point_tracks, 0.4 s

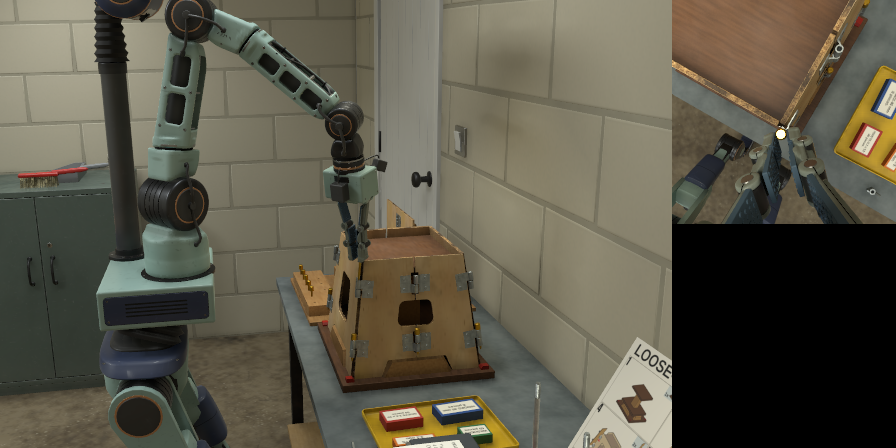R 45 56 1555, 10 92 38, 81 14 -56, 11. Base. Camera 742, -2 -97 -25
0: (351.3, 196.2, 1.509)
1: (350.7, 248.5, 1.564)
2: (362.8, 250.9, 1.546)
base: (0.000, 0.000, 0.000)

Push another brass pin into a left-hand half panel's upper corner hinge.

0: (351.3, 197.7, 1.510)
1: (352.8, 250.3, 1.561)
2: (360.7, 251.9, 1.550)
